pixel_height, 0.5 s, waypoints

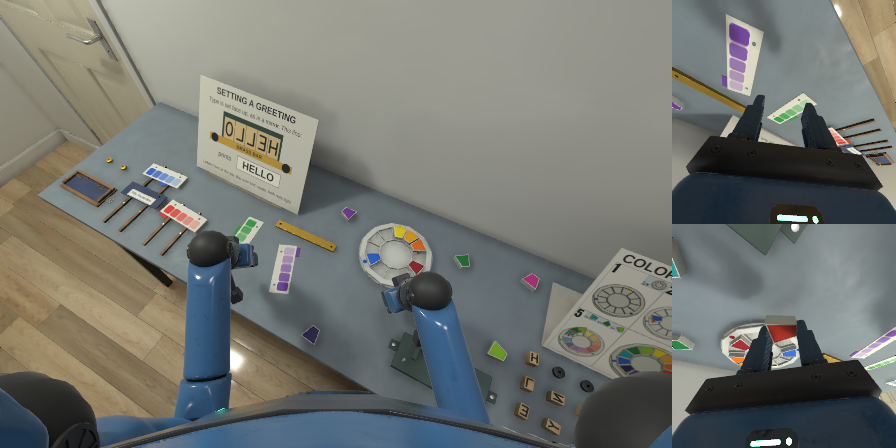R 145 767 284, -10 95 31, -95 1 -32, 36. L -236 739 367, -2 93 36, -99 2 -11, 53. Base. Head 0 57. Camera 848, 0 84 54, 100 0 0

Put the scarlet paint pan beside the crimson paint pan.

R418256066499556502490 L241260109 E500500
